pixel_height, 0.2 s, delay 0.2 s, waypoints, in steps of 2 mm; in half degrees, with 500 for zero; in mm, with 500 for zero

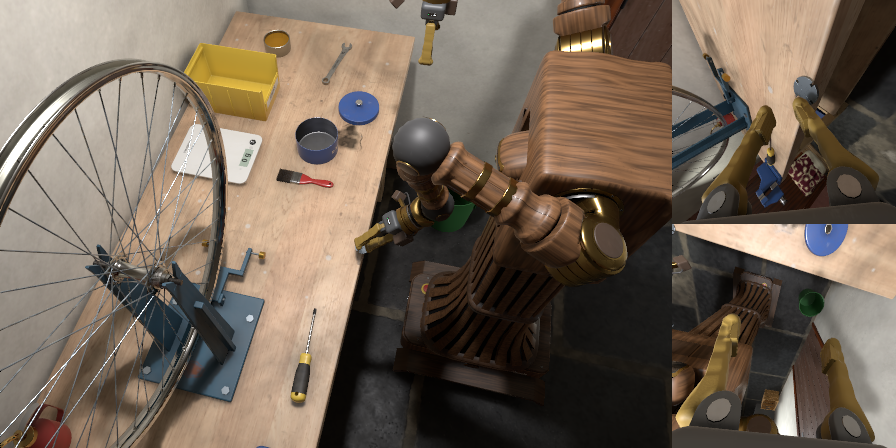R 190 774 897, 3 100 0, 24 0 97, 100. L 44 1073 544, -74 66 -12, 63 75 18, 24. Camera 1998, -2 87 49, 100 3 0

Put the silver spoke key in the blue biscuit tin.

R429040613500500500500 L373243460499515516500
